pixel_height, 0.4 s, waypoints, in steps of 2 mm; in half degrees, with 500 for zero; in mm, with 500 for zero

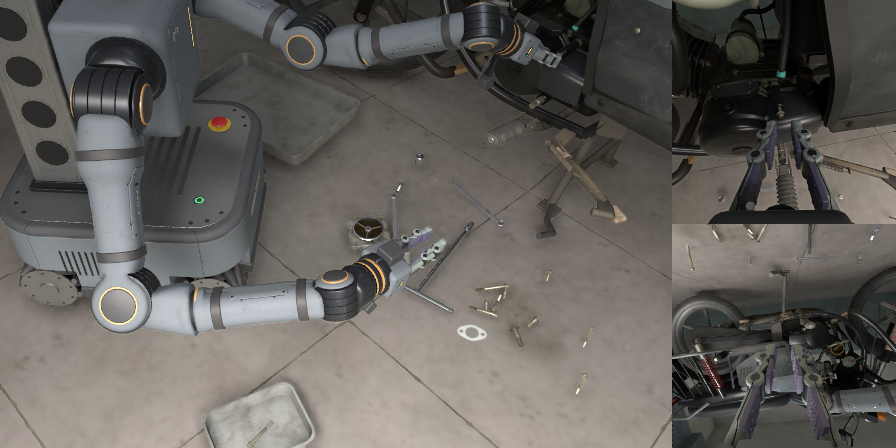R 173 916 853, 70 19 68, -67 -13 73, 20. L 415 766 1207, 70 54 46, 55 0 -84, 19. Camera 1190, 1 72 70, 100 -1 0

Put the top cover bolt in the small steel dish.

R454194162460477444500 L547054211500500500497
